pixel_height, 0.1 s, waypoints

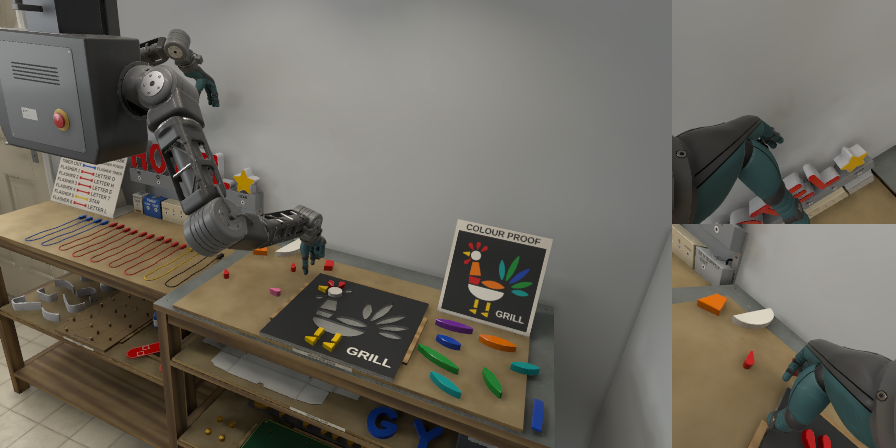R -36 671 1256, 0 100 0, 28 0 96, 32, tips 15 14 124, 15 79 126, 7 43 74, -10 40 66. L -441 256 1620, 0 100 0, -41 0 -91, 96, tips 15 12 123, 21 -106 124, 4 -106 125, -13 -107 122. Base. Camera 737, 3 38 92, 100 -7 0

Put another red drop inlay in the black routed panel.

R302261066500561500501t500500500i500501500m500500500r500500500 L205104481 B500500500
